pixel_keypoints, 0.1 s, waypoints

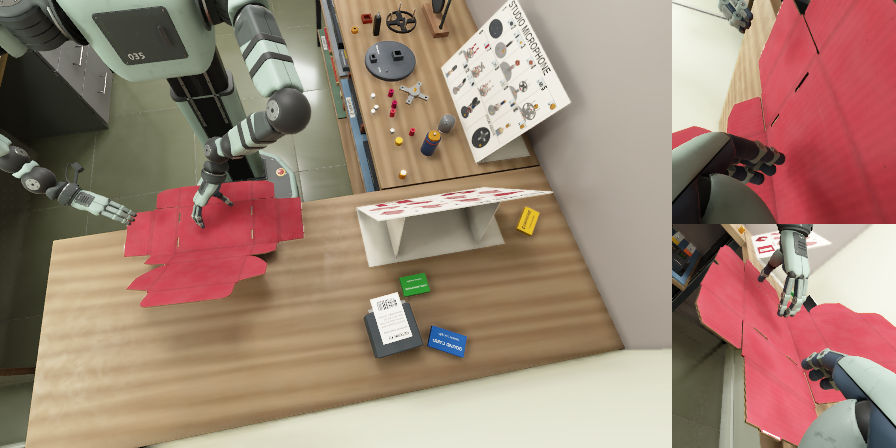R -646 -30 1001, 28 44 85, 90 19 -40, 81, tips 13 -32 89, 18 111 89, 3 111 91, -10 111 88. L -359 -34 996, 22 66 72, 80 -55 25, 81, tips 13 11 103, 18 -89 104, 4 -89 105, -11 -91 102. Base. Camera 1754, 2 -36 -93

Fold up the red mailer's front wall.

R269413546294443541313450539t500500500i500500500m500500500r500500500 L363448482396476490365499497t500500500i500500500m500500500r500500500 B500500500
